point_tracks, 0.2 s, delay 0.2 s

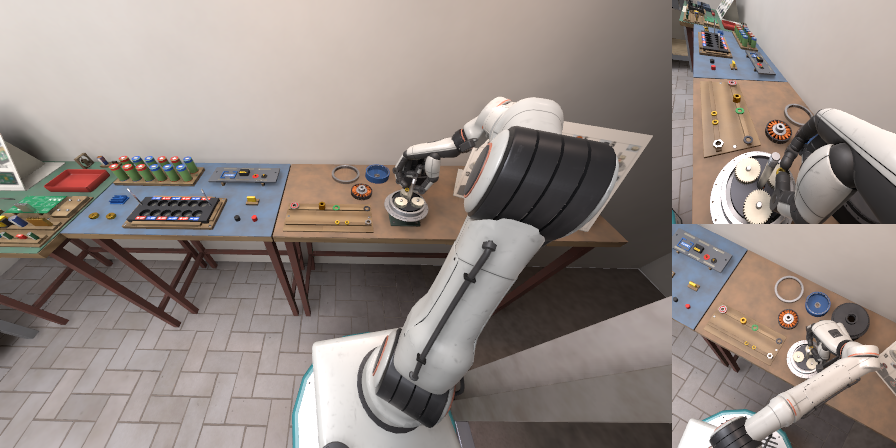R 237 -114 743, -18 78 60, -71 -53 46, 0, tips 24 52 155, 26 80 157, 9 64 89, -14 60 80, -31 60 72. Base. Head -9 49. Camera 1416, 0 -66 -75
0: (421.5, 153.9, 0.670)
1: (409.1, 190.1, 0.738)
2: (403.9, 187.4, 0.747)
3: (0.024, 0.052, 0.155)
4: (0.026, 0.080, 0.157)
5: (0.009, 0.064, 0.089)
6: (-0.014, 0.060, 0.080)
7: (-0.031, 0.060, 0.072)
base: (0.000, 0.000, 0.000)
head: (-0.151, 0.851)

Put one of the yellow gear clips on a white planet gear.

0: (421.1, 155.4, 0.675)
1: (408.8, 191.3, 0.742)
2: (403.6, 188.6, 0.751)
3: (0.025, 0.057, 0.152)
4: (0.027, 0.074, 0.155)
6: (-0.014, 0.060, 0.079)
7: (-0.030, 0.059, 0.072)
